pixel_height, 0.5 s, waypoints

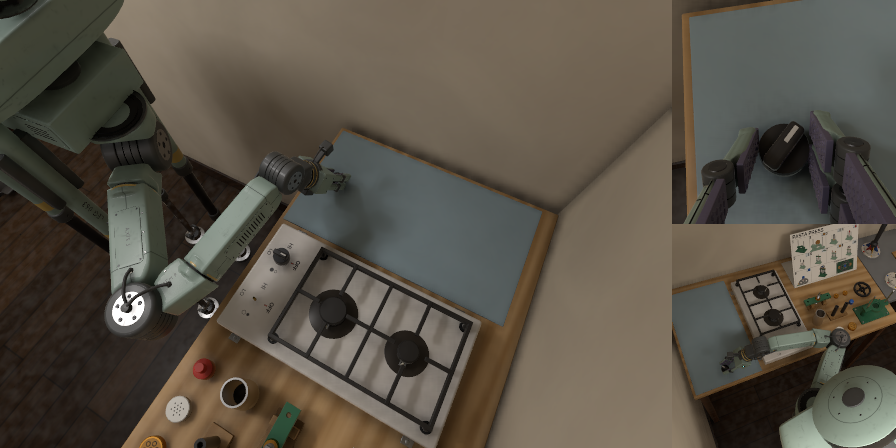R -19 806 549, 42 77 48, 75 0 -66, 36. Base. Camera 835, -2 89 45, 100 2 0

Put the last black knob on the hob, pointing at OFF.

R332167082500499500492 B500500500
